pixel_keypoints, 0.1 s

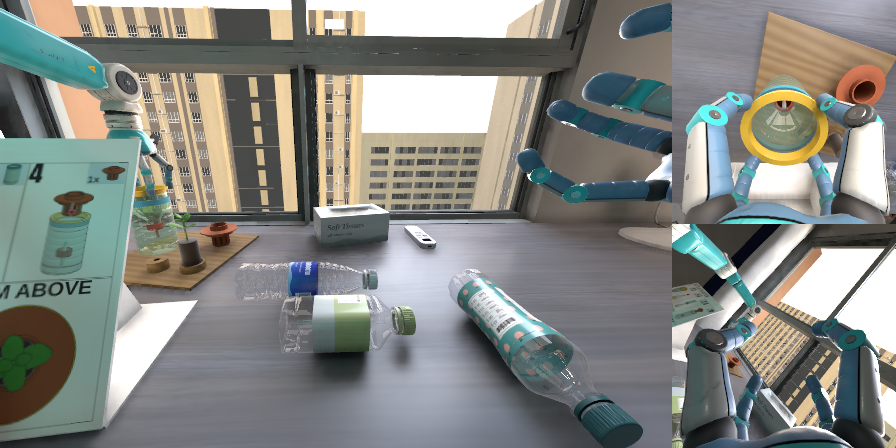R 189 -93 173, -77 -55 33, 53 -27 80, 79, tips 0 -46 123, 46 0 123, 0 46 123, -46 0 123. L -455 -86 530, 0 94 34, 61 -27 74, 86, tips 0 51 123, 50 0 123, 0 -48 123, -48 0 123. Base. Head 32 18. Camera 252, 0 -95 -31

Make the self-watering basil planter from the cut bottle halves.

R908428500773296486724331508t500500500i500500500m500500500r500500500 L294372508332448497284457519t500494500i492499500m499510499r509499500 E499500
